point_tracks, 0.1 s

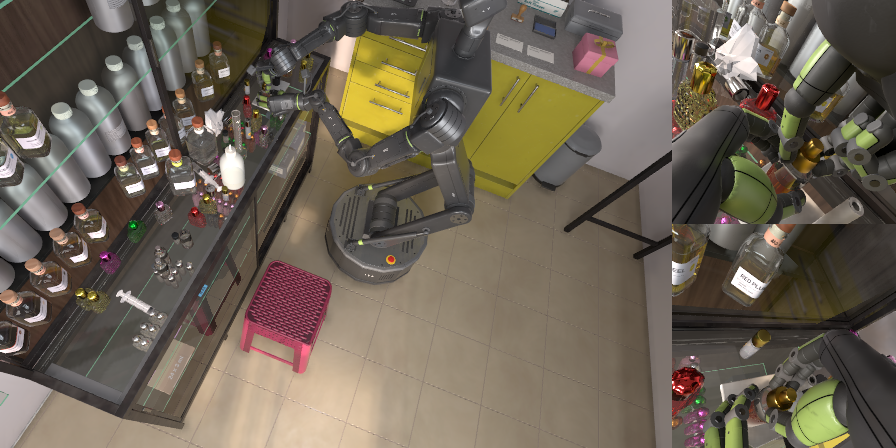R -261 -504 1459, -17 47 87, -47 -81 35, 15, tips 15 31 124, 23 61 125, 6 61 124, -10 43 56, -22 42 50. L -266 -486 1489, -64 -45 62, 76 -50 41, 28, tips 15 -25 124, 24 -66 125, 6 -68 125, -10 -43 56, -22 -42 50. Base. Camera 1142, 16 -48 -86
0: (264.5, 58.5, 1.355)
1: (266.0, 88.9, 1.453)
2: (262.1, 82.3, 1.465)
3: (0.015, 0.031, 0.124)
4: (0.023, 0.061, 0.125)
5: (0.006, 0.061, 0.124)
6: (-0.010, 0.043, 0.056)
7: (-0.022, 0.042, 0.050)
10: (281.8, 101.7, 1.415)
11: (269.3, 91.0, 1.499)
12: (258.7, 95.7, 1.480)
13: (0.015, -0.025, 0.124)
14: (0.024, -0.066, 0.125)
15: (0.006, -0.068, 0.125)
16: (-0.010, -0.043, 0.056)
17: (-0.022, -0.042, 0.050)
base: (0.000, 0.000, 0.000)

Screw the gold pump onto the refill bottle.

0: (264.4, 58.3, 1.355)
1: (265.2, 87.5, 1.455)
2: (262.9, 83.7, 1.463)
3: (0.018, 0.044, 0.120)
4: (0.022, 0.053, 0.123)
5: (0.006, 0.056, 0.122)
6: (-0.011, 0.042, 0.056)
7: (-0.021, 0.041, 0.051)
10: (281.8, 101.8, 1.415)
11: (267.6, 91.8, 1.496)
12: (260.3, 95.0, 1.483)
13: (0.018, -0.054, 0.114)
14: (0.023, -0.054, 0.122)
15: (0.005, -0.053, 0.119)
16: (-0.010, -0.042, 0.056)
